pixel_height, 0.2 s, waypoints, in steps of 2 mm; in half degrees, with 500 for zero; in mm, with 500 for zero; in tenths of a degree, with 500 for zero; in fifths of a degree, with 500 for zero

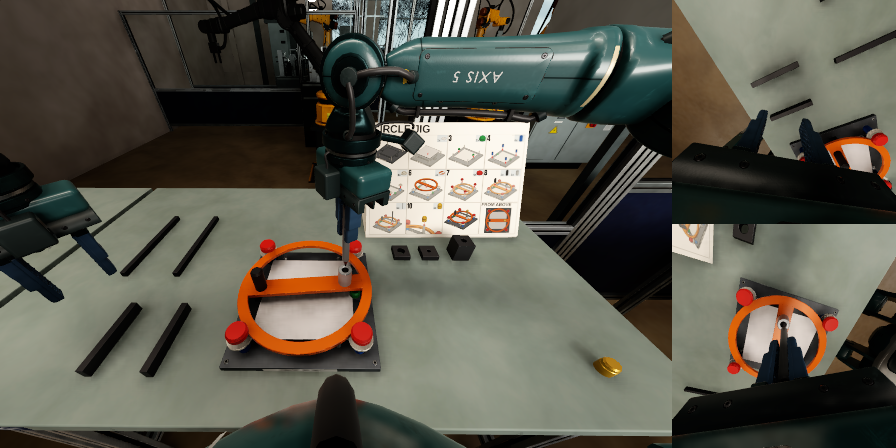R 18 228 275, 0 100 0, 50 0 -87, 11. L -349 246 196, 0 100 0, 61 0 79, 46. Base. Head 0 38. Camera 1264, 0 61 79, 100 0 0

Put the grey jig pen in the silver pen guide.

R346235512499500501489 L080277509 B500500500
